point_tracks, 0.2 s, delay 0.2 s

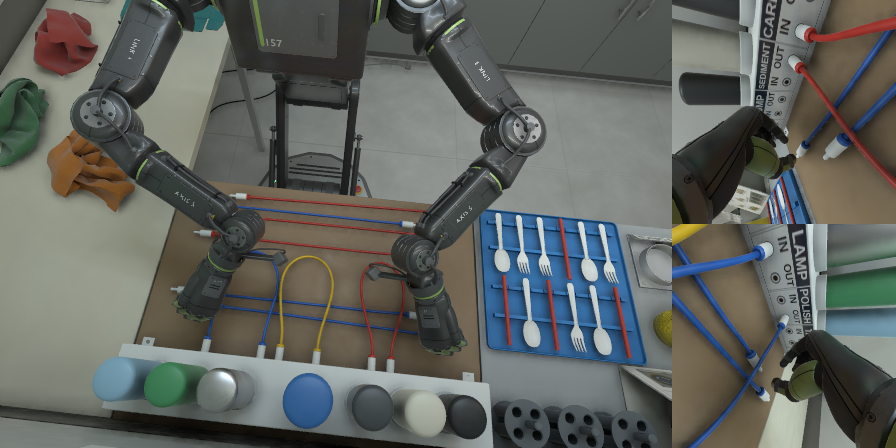R -294 160 754, -67 25 70, -9 91 -40, 9, tips 16 30 125, 15 65 125, 6 43 74, -10 41 66, -22 39 60. L 228 230 746, 60 40 69, 15 -90 40, 10, tips 15 -30 124, 15 -65 126, 6 -44 74, -10 -40 66, -22 -39 59. Base. Camera 810, 3 -40 -92
0: (218.5, 294.4, 0.670)
1: (194.1, 293.9, 0.760)
2: (190.7, 308.0, 0.748)
3: (0.016, 0.030, 0.125)
4: (0.015, 0.065, 0.125)
5: (0.006, 0.043, 0.074)
6: (-0.010, 0.041, 0.066)
7: (-0.022, 0.039, 0.060)
10: (421.0, 323.3, 0.663)
11: (447.2, 328.5, 0.752)
12: (446.8, 343.4, 0.740)
13: (0.015, -0.030, 0.124)
14: (0.015, -0.065, 0.126)
15: (0.006, -0.044, 0.074)
16: (-0.010, -0.040, 0.066)
17: (-0.022, -0.039, 0.059)
base: (0.000, 0.000, 0.000)

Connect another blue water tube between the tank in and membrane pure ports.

0: (220.1, 297.6, 0.682)
1: (196.4, 295.5, 0.772)
2: (192.6, 309.3, 0.761)
3: (0.015, 0.030, 0.125)
4: (0.015, 0.064, 0.125)
7: (-0.021, 0.039, 0.059)
10: (420.8, 324.2, 0.672)
11: (446.6, 328.8, 0.761)
12: (446.3, 343.7, 0.750)
13: (0.015, -0.030, 0.125)
14: (0.015, -0.064, 0.126)
15: (0.006, -0.044, 0.073)
17: (-0.021, -0.039, 0.059)
